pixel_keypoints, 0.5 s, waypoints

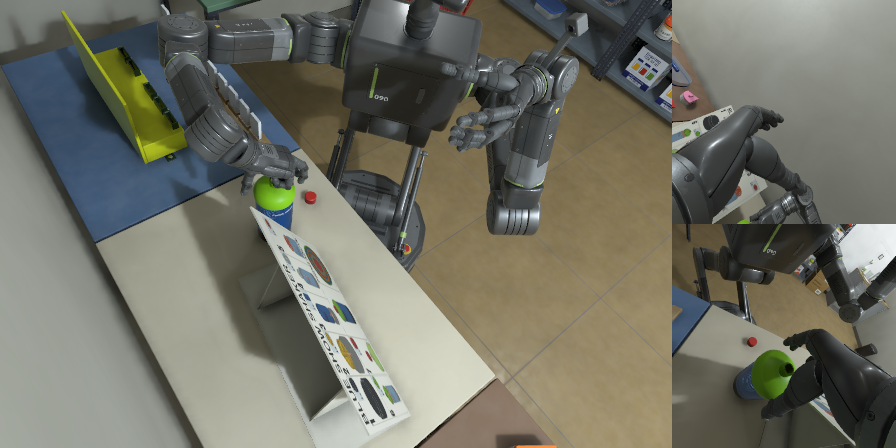R -131 -85 943, -11 53 84, 91 -29 30, 96, tips 15 -13 123, 24 106 124, 6 106 125, -10 40 66, -21 39 59. L 170 -183 648, -98 -7 -19, -5 -84 54, 96, tips 15 12 123, 21 -106 124, 4 -106 125, -13 -107 122, -28 -104 102. Base. Camera 1723, 11 -53 -84

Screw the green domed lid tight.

R437379498415460489456416508t500500500i500499500r500500500l500500500 L692323501611268501626351501 B500500500
